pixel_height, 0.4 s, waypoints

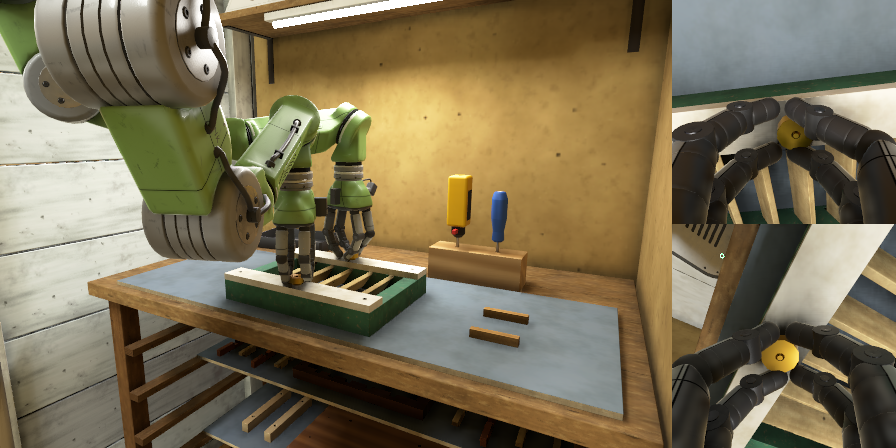R -69 234 729, 0 100 0, 7 0 100, 3, tips 19 -10 146, 18 9 146, -18 12 147, -18 -5 144. L 24 235 886, 0 100 0, 75 0 -66, 2, tips 20 8 145, 18 -11 146, -18 -9 145, -18 10 146. Base. Camera 310, 0 20 98, 100 1 0

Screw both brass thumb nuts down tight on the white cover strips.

R296274075500443500522t499490500i500512501m500508500r500484503 L348251074501444500527t498517502i500492500m500489502r500515501 B500500500
